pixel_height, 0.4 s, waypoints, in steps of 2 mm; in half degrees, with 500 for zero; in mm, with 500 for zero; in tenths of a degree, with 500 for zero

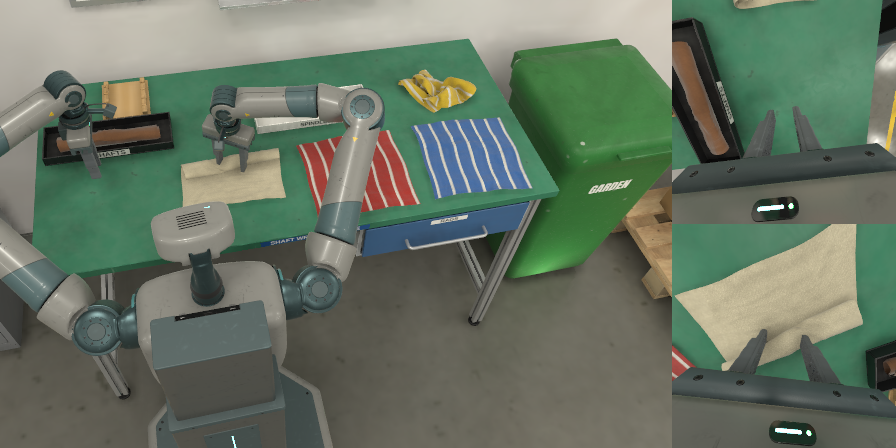R -231 1301 1190, -4 99 15, -95 -8 29, 60. L -561 1216 1079, 0 100 0, 24 0 -97, 32. Base. Camera 2195, 4 80 60, 100 -5 0

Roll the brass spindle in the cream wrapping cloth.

R230158454499500499499 L094167490500500500500 B500500500
